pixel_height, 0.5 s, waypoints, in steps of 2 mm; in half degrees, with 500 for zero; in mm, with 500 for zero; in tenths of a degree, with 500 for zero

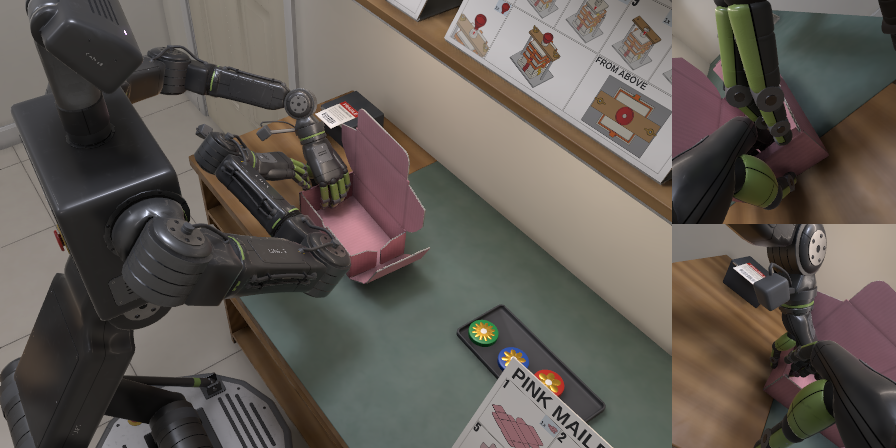R -131 998 1069, 10 99 9, 81 -13 57, 96, tips 16 -11 123, 21 104 124, 4 102 126, -12 99 123, -28 97 106. L -39 1072 1115, 3 100 -4, -50 5 87, 6, tips 16 -37 122, 21 -58 124, 5 -59 123, -12 -60 120, -27 -59 109. Base. Camera 1893, -1 72 70, 100 1 0

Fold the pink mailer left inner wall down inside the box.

R280196439t499499500i500501499m500505500r500508499l500507496 L322202407499500500494t501494498i499504499m500502499r500499500l500501500 B500500500
